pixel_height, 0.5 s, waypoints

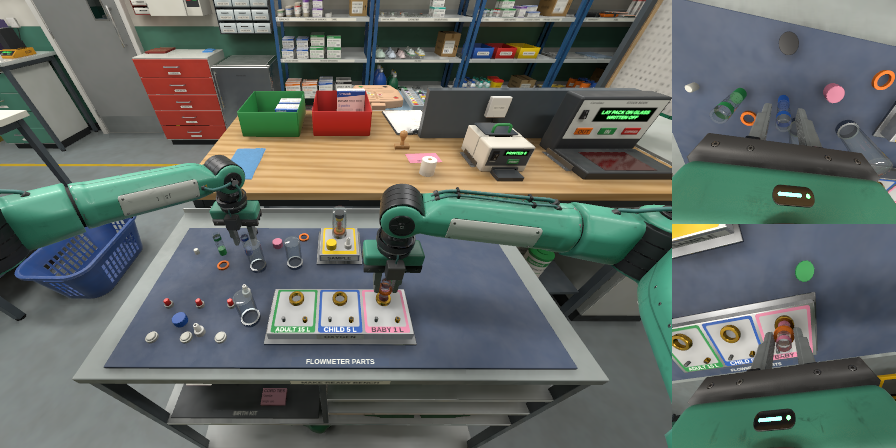R 109 485 346, 0 100 -1, 100 0 0, 29. L -250 517 520, 0 100 0, 100 0 -1, 36. Base. Head 0 41. Camera 579, 0 66 75, 100 0 0

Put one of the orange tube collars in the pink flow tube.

R383293064500500500491 L244239062500500500500 B500500500
